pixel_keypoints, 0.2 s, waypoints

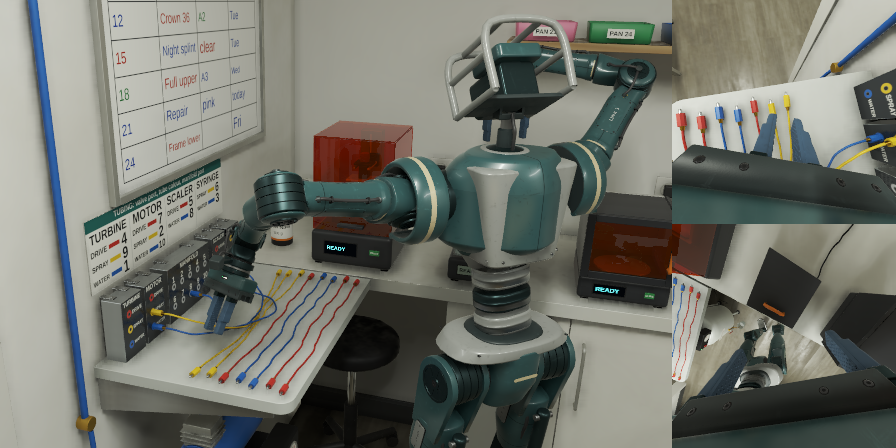R 455 -240 1778, -2 94 33, 91 -12 40, 110. L -261 221 1419, -34 94 -9, -77 -23 60, 22. Base. Camera 773, 2 -95 -33

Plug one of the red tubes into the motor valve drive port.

R671299500 L403599495383679484401685492 B500500500
